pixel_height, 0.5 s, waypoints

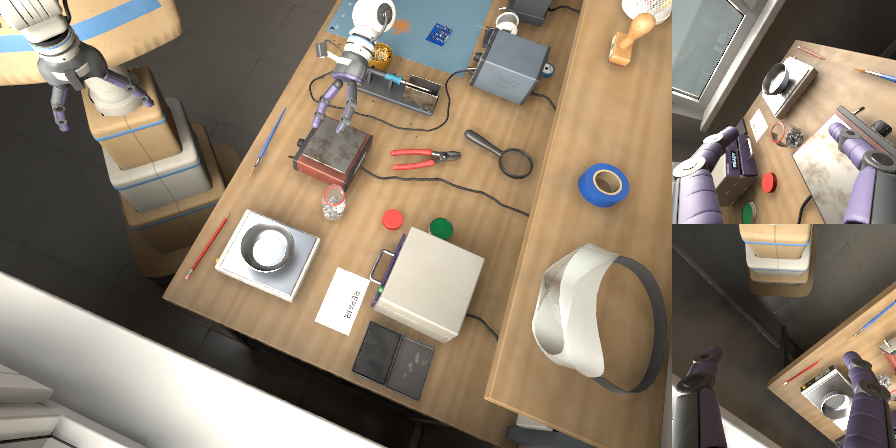R -387 634 481, 0 100 0, 92 0 38, 126, tips 0 -74 146, 0 74 147. L 13 726 533, -38 48 -79, -43 67 61, 98, tips 0 57 146, 0 -58 147. Camera 890, 4 92 39, 100 -4 0

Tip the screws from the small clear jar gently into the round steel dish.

R105111256500500500500 L338156134526448557487t500495499i500508499
